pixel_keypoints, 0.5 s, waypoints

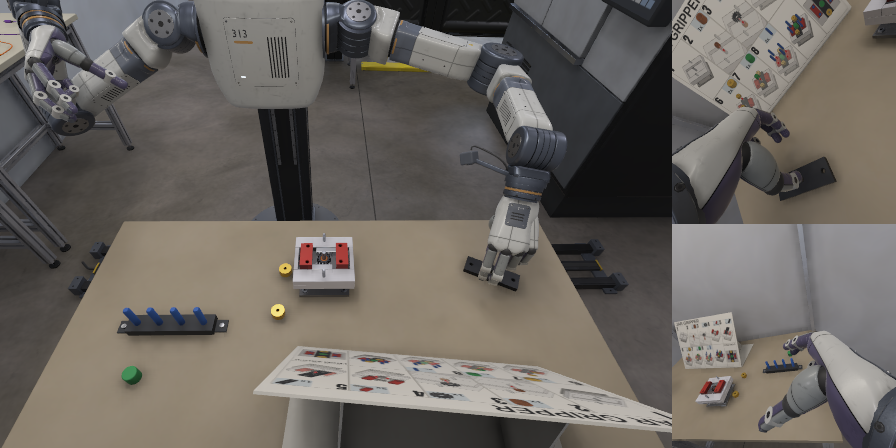R -405 -216 577, 74 60 30, -25 66 -71, 96, tips 15 -12 123, 24 105 124, 6 106 125, -10 40 67, -22 39 60. L 298 75 663, 5 69 73, 36 -69 63, 53, tips 15 -13 124, 24 -81 125, 6 -80 125, -10 -40 66, -21 -39 59. Camera 607, 1 -67 -74

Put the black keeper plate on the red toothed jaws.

R189228500t500500500i499500500m500500500r500500500l501500500 L706514535682550533677594534t500500500i500500500m500500500r500499500l500500501
